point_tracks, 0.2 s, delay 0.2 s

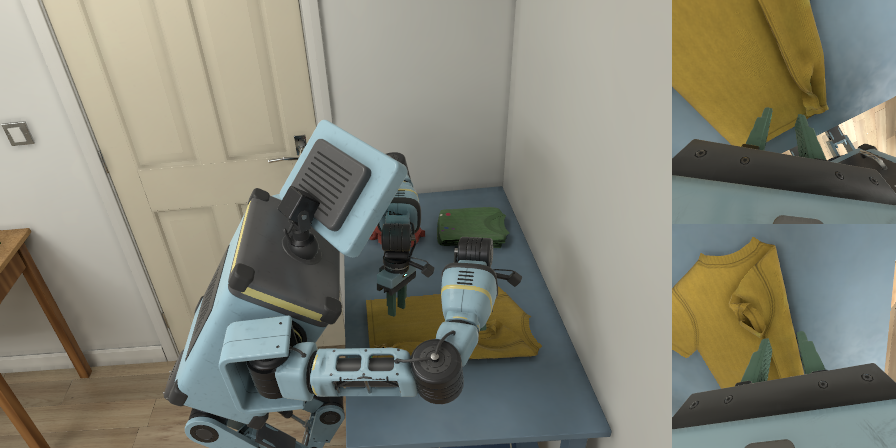R 352 232 1394, 19 81 56, -2 57 -82, 37. L 160 220 1505, 5 90 43, -64 36 -68, 33. Base. Camera 1157, -11 -81 -57
0: (476.5, 281.1, 1.327)
1: (476.9, 310.0, 1.417)
2: (481.1, 326.3, 1.370)
10: (395.6, 267.1, 1.453)
11: (389.9, 311.1, 1.487)
12: (401.4, 301.8, 1.523)
base: (0.000, 0.000, 0.000)

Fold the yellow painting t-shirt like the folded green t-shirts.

0: (476.5, 281.1, 1.327)
1: (476.9, 310.0, 1.417)
2: (481.1, 326.3, 1.371)
10: (393.6, 276.8, 1.434)
11: (387.4, 320.5, 1.471)
12: (395.5, 309.3, 1.512)
